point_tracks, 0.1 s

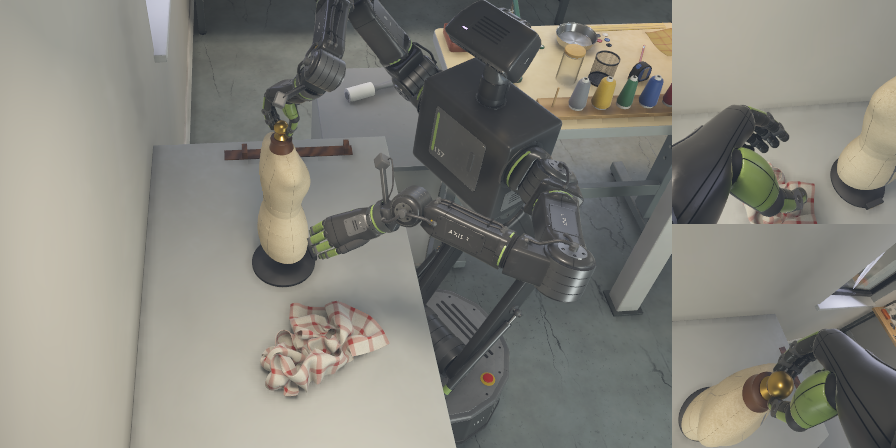R -115 -207 1585, -4 67 74, -73 -53 44, 23, tips 14 27 124, 24 66 125, 6 64 125, -10 41 57, -21 40 52. L -8 17 1533, -24 20 95, 93 -24 29, 59, tips 15 -9 124, 21 -84 126, 4 -84 126, -13 -84 121, -28 -86 109. Base. Camera 1509, 4 -66 -75
0: (280.4, 80.7, 1.496)
1: (288.3, 131.0, 1.575)
2: (274.2, 121.6, 1.594)
3: (0.014, 0.027, 0.124)
4: (0.024, 0.066, 0.125)
5: (0.006, 0.064, 0.125)
6: (-0.010, 0.041, 0.057)
7: (-0.021, 0.040, 0.052)
10: (345.9, 219.4, 1.419)
11: (348.8, 226.6, 1.544)
12: (313.2, 236.0, 1.522)
13: (0.015, -0.009, 0.124)
14: (0.021, -0.084, 0.126)
15: (0.004, -0.084, 0.126)
16: (-0.013, -0.084, 0.121)
17: (-0.028, -0.086, 0.109)
base: (0.000, 0.000, 0.000)

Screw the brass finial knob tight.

0: (280.4, 81.3, 1.496)
1: (289.1, 131.7, 1.575)
2: (273.5, 121.8, 1.595)
3: (0.014, 0.024, 0.124)
4: (0.024, 0.069, 0.125)
5: (0.006, 0.067, 0.125)
6: (-0.010, 0.041, 0.058)
7: (-0.022, 0.040, 0.053)
10: (346.0, 219.1, 1.419)
11: (348.9, 226.4, 1.544)
12: (313.3, 235.8, 1.521)
14: (0.021, -0.083, 0.126)
15: (0.004, -0.084, 0.125)
16: (-0.013, -0.083, 0.121)
